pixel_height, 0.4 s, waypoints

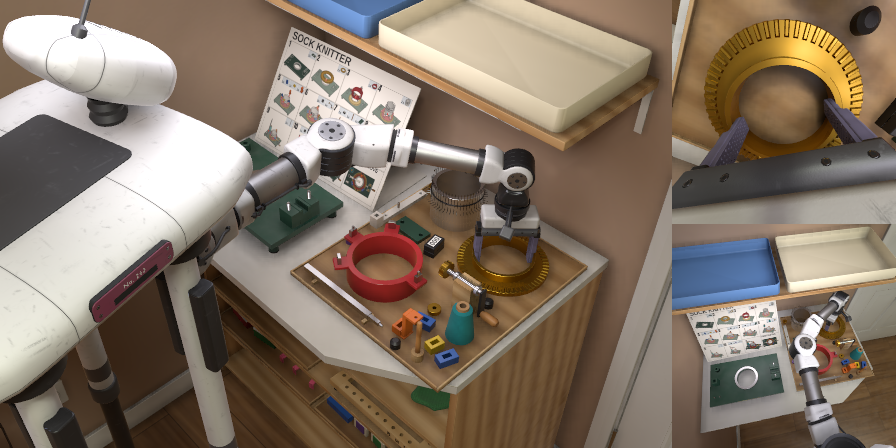R 328 1149 1206, 0 100 -1, -100 0 4, 98. Base. Camera 1179, -1 66 75, 100 2 0

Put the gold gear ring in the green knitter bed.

R504244059500500500504
